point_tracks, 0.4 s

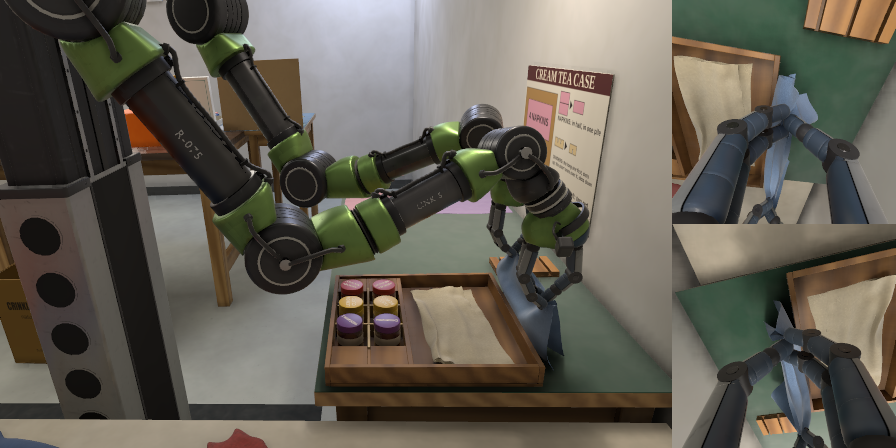R 325 111 714, 5 94 35, -99 -1 17, 0, tips 0 1 144, 12 9 146, -12 3 146. L 332 44 878, 4 94 35, 100 -4 0, 0, tips 0 8 146, 12 -3 147, -12 -1 146. Base. Camera 487, -5 -93 -35
0: (554.5, 222.0, 0.672)
1: (552.3, 295.1, 0.712)
2: (538.6, 294.6, 0.715)
3: (0.000, 0.001, 0.144)
4: (0.012, 0.009, 0.146)
5: (-0.012, 0.003, 0.146)
10: (515.8, 185.0, 0.836)
11: (515.2, 245.8, 0.878)
12: (504.7, 246.3, 0.878)
13: (0.000, 0.008, 0.146)
14: (0.012, -0.003, 0.147)
15: (-0.012, -0.001, 0.146)
base: (0.000, 0.000, 0.000)

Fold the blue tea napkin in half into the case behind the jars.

0: (526.3, 232.6, 0.681)
1: (525.7, 304.3, 0.721)
2: (512.3, 303.7, 0.724)
3: (0.000, 0.020, 0.132)
4: (0.012, -0.007, 0.139)
5: (-0.012, -0.013, 0.137)
10: (490.7, 194.1, 0.846)
11: (491.4, 253.8, 0.887)
12: (480.7, 254.3, 0.887)
13: (0.000, -0.016, 0.133)
14: (0.012, 0.017, 0.137)
15: (-0.012, 0.016, 0.137)
